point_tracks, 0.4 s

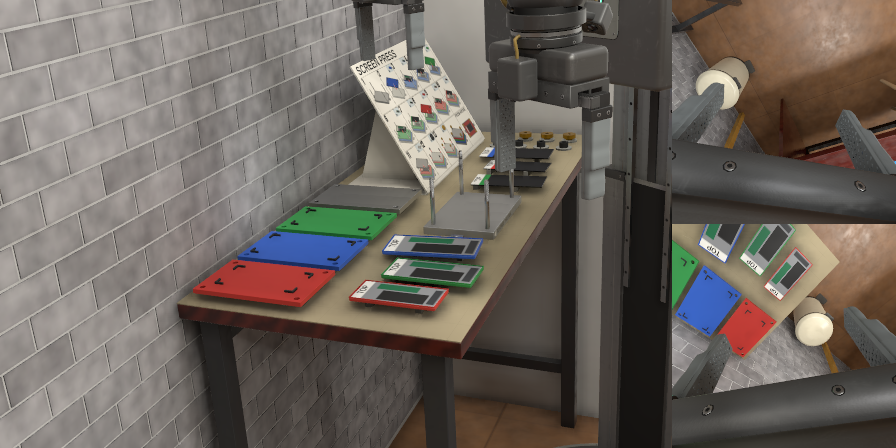R 75 -231 1178, 9 93 35, 49 26 -83, 110. L 201 -51 822, 9 93 35, 49 26 -83, 110. Base. Camera 569, -9 -93 -35
0: (383.4, -36.3, 1.136)
1: (364.9, 50.1, 1.232)
2: (416.6, 59.5, 1.124)
10: (544.8, 43.7, 0.781)
11: (595.9, 185.1, 0.768)
12: (501.2, 156.4, 0.876)
base: (0.000, 0.000, 0.000)

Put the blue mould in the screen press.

0: (385.4, -37.3, 1.138)
1: (366.6, 49.2, 1.233)
2: (418.3, 58.4, 1.125)
10: (547.4, 41.8, 0.782)
11: (598.1, 183.2, 0.769)
12: (503.2, 154.7, 0.877)
base: (0.002, 0.000, -0.039)
